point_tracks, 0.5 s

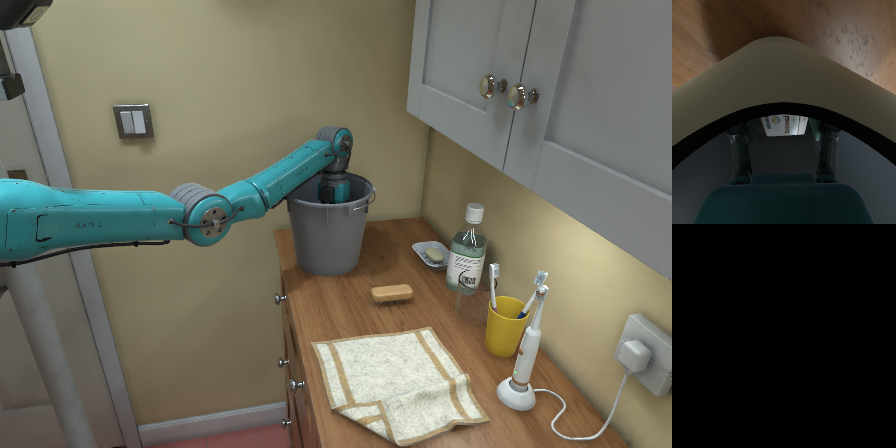R -8 19 1182, -2 95 30, 92 13 -37, 61. Camera 1493, 2 -89 -45
0: (332.5, 185.5, 1.146)
1: (317.8, 228.2, 1.197)
2: (346.0, 232.5, 1.167)

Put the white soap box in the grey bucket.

0: (333.8, 201.9, 1.172)
1: (317.5, 243.8, 1.210)
2: (342.2, 248.7, 1.185)
